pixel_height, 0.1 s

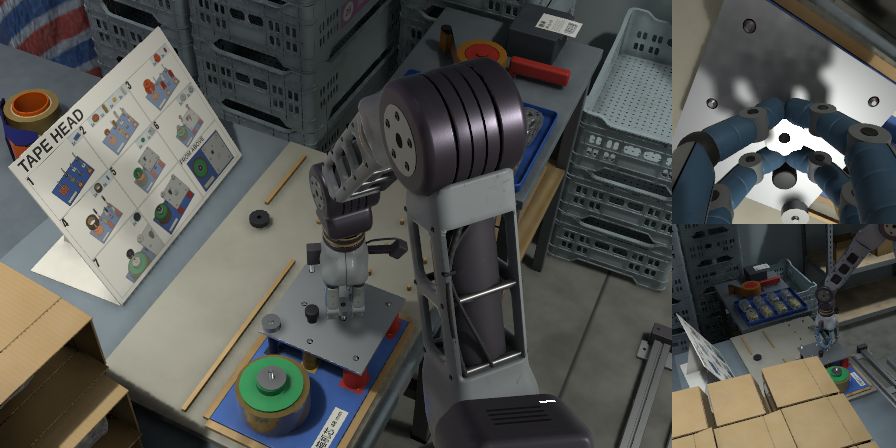R 7 1046 837, 0 100 0, 7 0 -100, 0, tips 19 -6 146, 18 7 146, -18 7 146, -18 -6 146. Base. Camera 1169, 0 72 69, 100 0 0

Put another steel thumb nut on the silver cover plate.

R342305118500500500500t500506498i500489496m500493497r500508497 B500500500
